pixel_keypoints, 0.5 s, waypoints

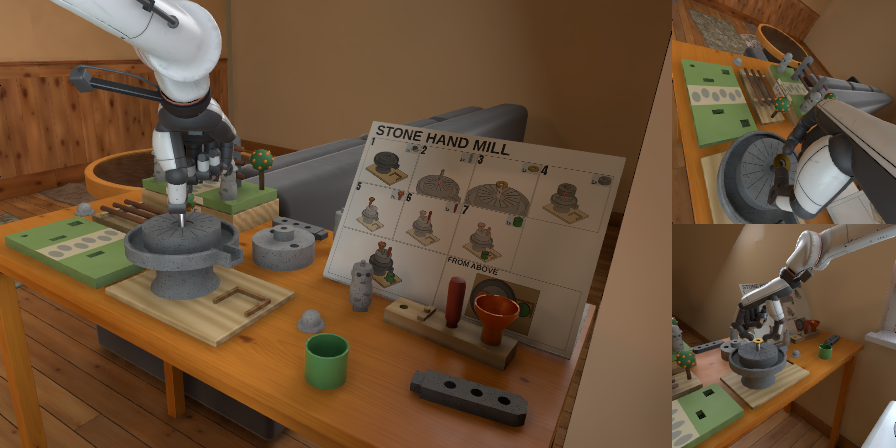R -242 -26 794, -8 92 37, -13 -38 92, 12, tips 24 42 155, 25 88 157, 9 63 95, -14 59 85, -30 58 77. Camera 414, 5 -93 -35

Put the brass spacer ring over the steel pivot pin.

R344369503345484510347478496t501504499i500497499m500500500r500500500l500500500
